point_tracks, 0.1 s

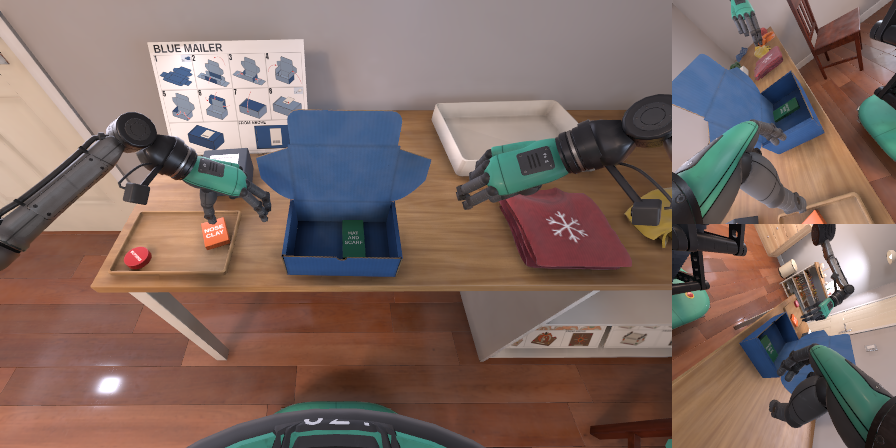R 259 -45 518, -6 24 97, -99 11 -9, 36, tips 15 21 124, 24 72 125, 6 72 125, -10 40 66, -21 39 60. L -196 -16 584, 0 60 80, -99 12 -9, 87, tips 14 4 124, 24 -98 126, 6 -98 125, -10 -40 66, -22 -39 60. Base. Head 0 49. Camera 585, 0 -61 -79
0: (528.3, 169.1, 0.402)
1: (495.8, 196.2, 0.521)
2: (466.0, 199.4, 0.516)
3: (0.015, 0.021, 0.124)
4: (0.024, 0.072, 0.125)
5: (0.006, 0.072, 0.125)
6: (-0.010, 0.040, 0.066)
7: (-0.021, 0.039, 0.060)
10: (218.2, 170.5, 0.489)
11: (209.8, 218.3, 0.580)
12: (264.3, 212.2, 0.589)
13: (0.014, 0.004, 0.124)
14: (0.024, -0.098, 0.126)
15: (0.006, -0.098, 0.125)
16: (-0.010, -0.040, 0.066)
17: (-0.022, -0.039, 0.060)
base: (0.000, 0.000, 0.000)
head: (0.000, 0.852)

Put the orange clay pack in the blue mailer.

0: (528.6, 169.0, 0.402)
1: (496.1, 196.1, 0.521)
2: (466.2, 199.3, 0.516)
3: (0.016, 0.021, 0.124)
4: (0.024, 0.073, 0.125)
5: (0.006, 0.072, 0.124)
6: (-0.010, 0.040, 0.067)
7: (-0.021, 0.039, 0.059)
10: (210.5, 170.4, 0.495)
11: (202.9, 222.7, 0.578)
12: (256.6, 207.8, 0.602)
13: (0.015, 0.004, 0.125)
14: (0.024, -0.098, 0.125)
16: (-0.010, -0.040, 0.065)
head: (-0.001, 0.849)
